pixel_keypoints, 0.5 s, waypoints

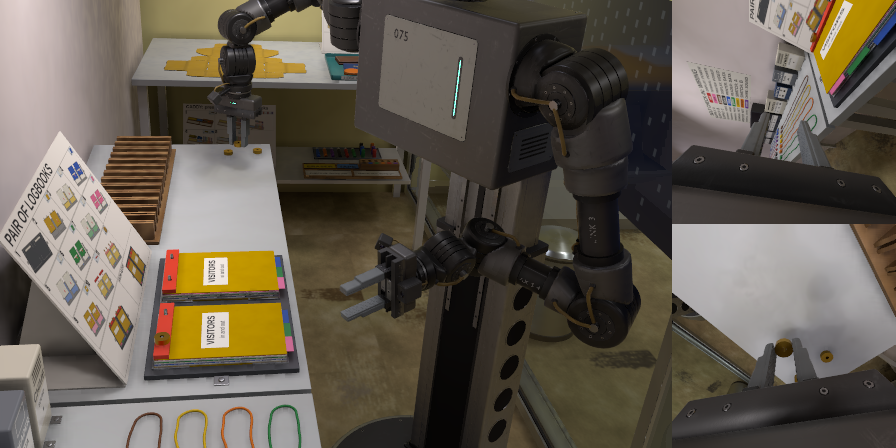R -248 -212 1893, -5 89 46, -93 -21 31, 24. L 22 123 1182, -82 31 -48, 3 86 50, 40. Base. Camera 1616, 5 -89 -46

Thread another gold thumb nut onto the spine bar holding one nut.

R386326438394398442380396436 L571576500513636500512591500 B500500500
